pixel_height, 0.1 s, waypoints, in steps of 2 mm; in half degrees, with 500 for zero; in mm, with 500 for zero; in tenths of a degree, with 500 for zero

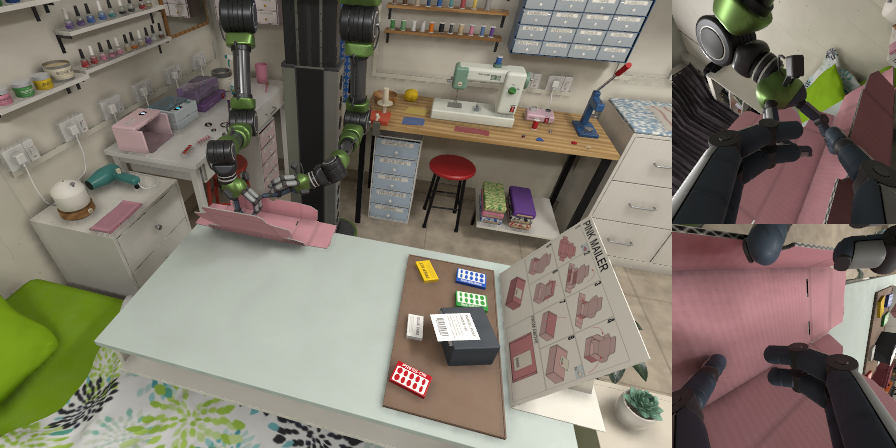R -249 783 1017, 64 74 -20, 71 -67 -21, 41, tips 0 -67 146, 12 -8 133, -12 -8 133. L -212 728 1088, -87 -13 -48, -35 86 38, 26, tips 0 51 150, 12 8 133, -12 9 133. Base. Camera 1156, 1 63 78, 100 -2 0

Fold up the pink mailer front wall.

R258215181500500496517t500482495i500500500m500500500 L263198207505497490531t500533490i500500500m500500500 B500500500
